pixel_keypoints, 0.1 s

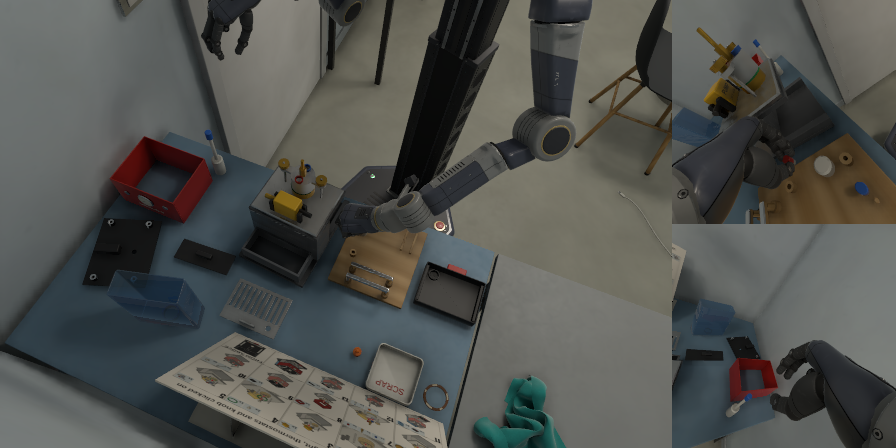R -229 -372 944, -25 58 77, -80 32 -50, 29, tips 15 24 124, 24 69 126, 7 69 125, -10 40 66, -21 39 60. L 44 14 1127, -10 46 88, 92 38 -9, 5, tips 15 -36 124, 24 -56 125, 6 -57 125, -10 -42 56, -22 -42 51. Base. Camera 1068, 4 -48 -88

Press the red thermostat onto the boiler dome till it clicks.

R396158500402238498384242502t500500500i500501499m500500500r500500500l500500500 L525456457521495461515491460t502487496i498507497m500505498r500499499l501501501 B500500500
